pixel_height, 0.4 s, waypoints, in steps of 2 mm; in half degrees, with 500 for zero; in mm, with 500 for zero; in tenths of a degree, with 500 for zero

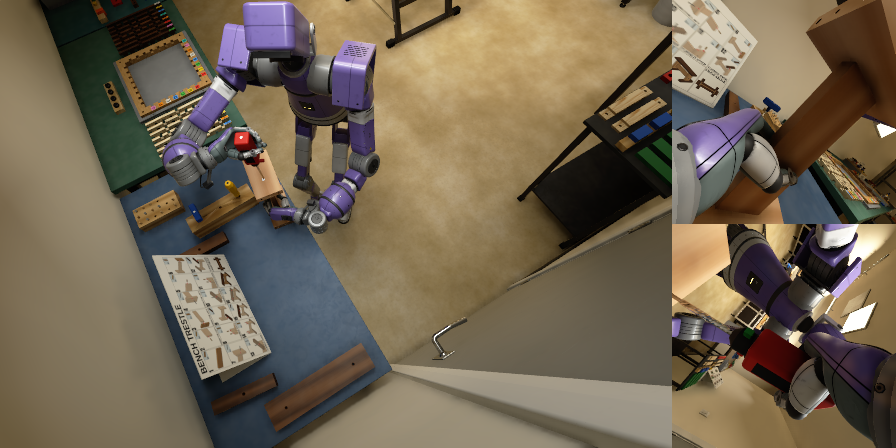R -264 839 571, 99 0 -11, 11 2 99, 1, tips 14 31 121, 21 53 125, 5 41 119, -12 46 120. L -325 1197 591, -50 17 85, 87 12 48, 13, tips 15 -24 124, 21 -53 126, 5 -52 126, -12 -51 119. Base. Camera 2111, -6 93 36, 100 6 0

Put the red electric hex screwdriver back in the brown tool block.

R241145643501524499499t502513497i499484494m500505503r500499500 L269194456500499500487t504448473i495538475m500509495r501507496 B500500500
